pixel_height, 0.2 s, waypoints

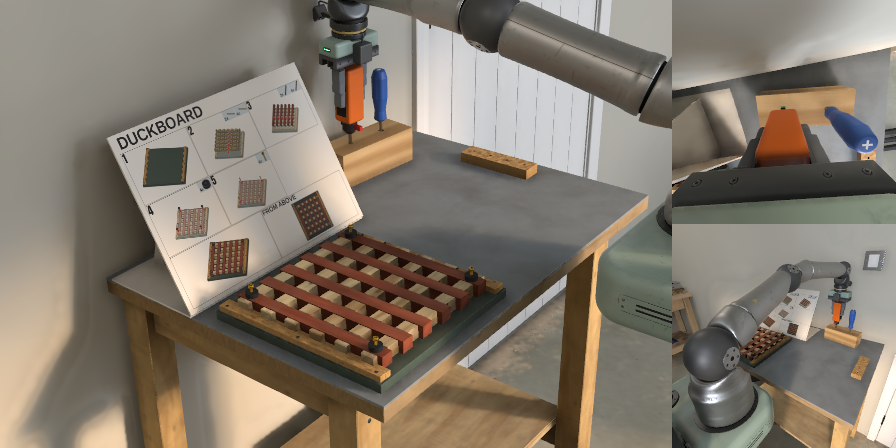R 0 732 1919, -2 100 1, 71 1 70, 42. Base. Camera 897, -2 46 89, 100 4 0

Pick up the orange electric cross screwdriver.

R349093170500500500490
